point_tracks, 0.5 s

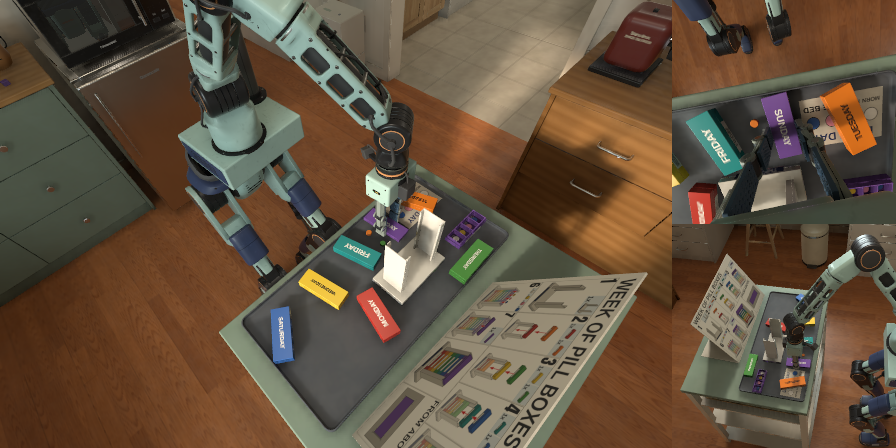R 126 -6 834, 8 58 81, 66 -64 39, 39. Camera 717, -9 -57 -82
0: (389.1, 187.6, 0.737)
1: (379.5, 228.3, 0.823)
2: (394.3, 212.8, 0.846)

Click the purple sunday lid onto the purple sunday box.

0: (402.0, 177.2, 0.713)
1: (394.3, 219.6, 0.800)
2: (402.1, 204.8, 0.822)
